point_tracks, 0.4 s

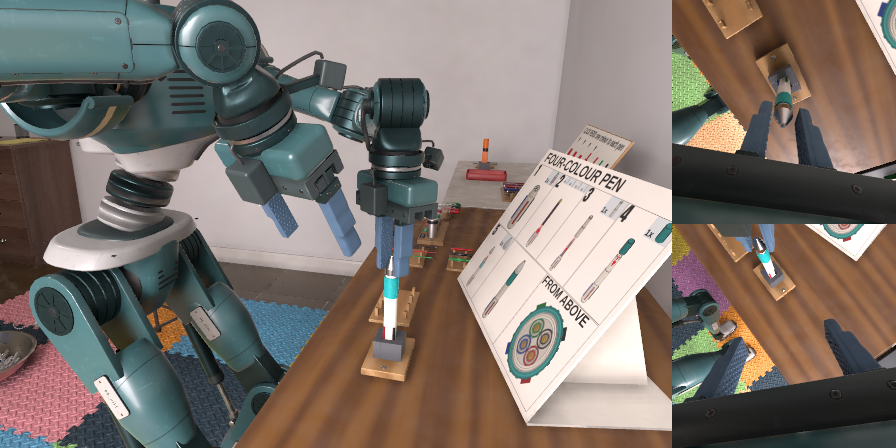R -21 8 485, 35 72 60, 74 18 -65, 80. L 77 53 636, 0 95 30, 53 25 -81, 25. Base. Camera 377, -1 -96 -28
0: (263.7, 134.0, 0.414)
1: (282.4, 222.2, 0.518)
2: (351.7, 241.3, 0.453)
10: (394.7, 174.8, 0.600)
11: (402.5, 267.6, 0.618)
12: (381.3, 256.8, 0.655)
base: (0.000, 0.000, 0.000)

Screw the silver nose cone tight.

0: (263.8, 133.9, 0.414)
1: (282.5, 222.2, 0.518)
2: (351.8, 241.2, 0.453)
10: (394.8, 175.3, 0.600)
11: (400.8, 266.4, 0.624)
12: (382.6, 258.8, 0.649)
